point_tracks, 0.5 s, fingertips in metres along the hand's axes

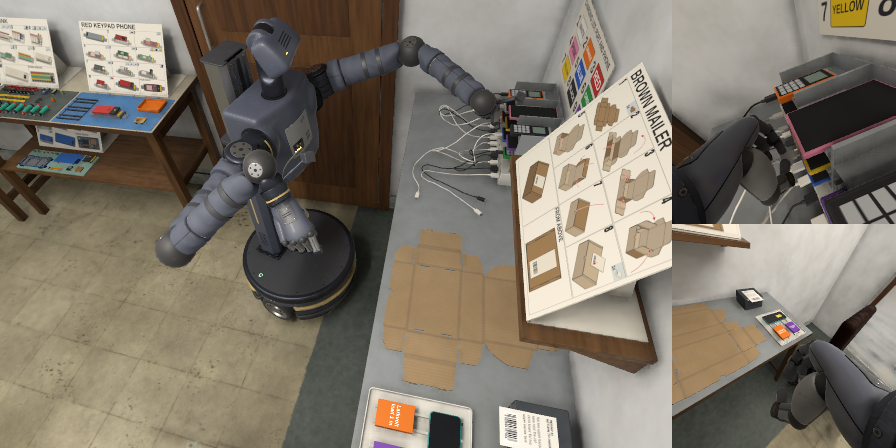R -44 44 958, 38 50 78, 30 73 -62, 13, tips 17 28 106, 17 67 108, 6 43 74, -10 40 66, -22 39 60. L 554 -341 1394, 43 56 71, -20 83 -53, 2, tips 18 -34 106, 18 -57 109, 6 -45 62, -10 -43 55, -22 -42 51. Base. Camera 1804, -6 -63 -77
0: (292.8, 215.4, 0.865)
1: (314.5, 236.5, 0.968)
2: (318.3, 247.0, 0.948)
3 thumb: (0.017, 0.028, 0.106)
4 index: (0.017, 0.067, 0.108)
5 middle: (0.006, 0.043, 0.074)
6 ring: (-0.010, 0.040, 0.066)
7 little: (-0.022, 0.039, 0.060)
10: (491.1, 96.1, 1.309)
11: (496.7, 125.6, 1.388)
12: (496.7, 121.1, 1.400)
13 thumb: (0.018, -0.034, 0.106)
14 index: (0.018, -0.057, 0.109)
15 middle: (0.006, -0.045, 0.062)
16 ring: (-0.010, -0.043, 0.055)
17 little: (-0.022, -0.042, 0.051)
base: (0.000, 0.000, 0.000)

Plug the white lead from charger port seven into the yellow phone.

0: (292.7, 215.2, 0.865)
1: (314.4, 236.3, 0.968)
2: (318.3, 246.9, 0.947)
3 thumb: (0.017, 0.027, 0.106)
4 index: (0.017, 0.068, 0.107)
7 little: (-0.021, 0.039, 0.060)
10: (492.5, 96.2, 1.307)
11: (498.2, 125.5, 1.387)
12: (498.1, 121.5, 1.398)
13 thumb: (0.020, -0.050, 0.097)
14 index: (0.022, -0.040, 0.098)
15 middle: (0.006, -0.045, 0.063)
